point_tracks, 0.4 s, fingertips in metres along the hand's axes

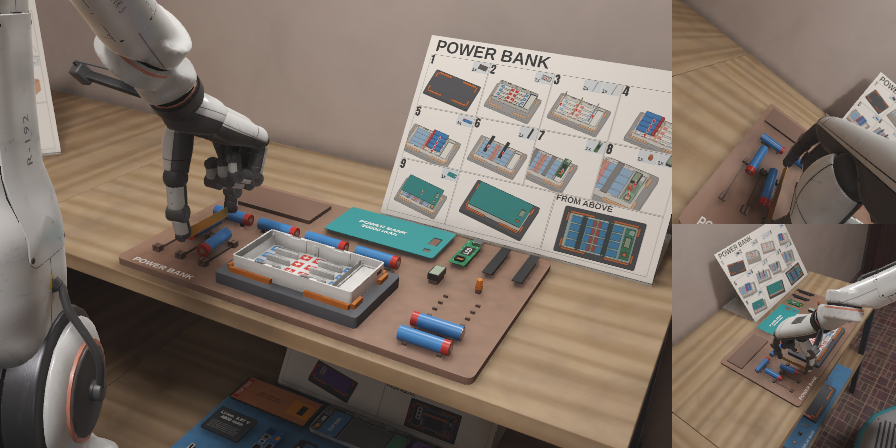R -176 -16 1081, -5 91 42, 49 -35 80, 56, tips 21 13 177, 21 118 178, 9 63 94, -14 58 85, -30 57 76. Camera 527, 4 -90 -43
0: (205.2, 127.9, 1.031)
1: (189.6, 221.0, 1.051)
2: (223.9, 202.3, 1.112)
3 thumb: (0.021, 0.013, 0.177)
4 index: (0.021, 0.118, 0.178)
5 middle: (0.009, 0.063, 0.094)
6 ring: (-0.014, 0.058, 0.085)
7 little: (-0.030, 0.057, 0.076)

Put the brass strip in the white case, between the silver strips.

0: (262.6, 131.8, 0.992)
1: (246.5, 226.7, 1.014)
2: (272.5, 212.5, 1.064)
3 thumb: (0.022, 0.018, 0.177)
4 index: (0.021, 0.113, 0.178)
6 ring: (-0.015, 0.059, 0.085)
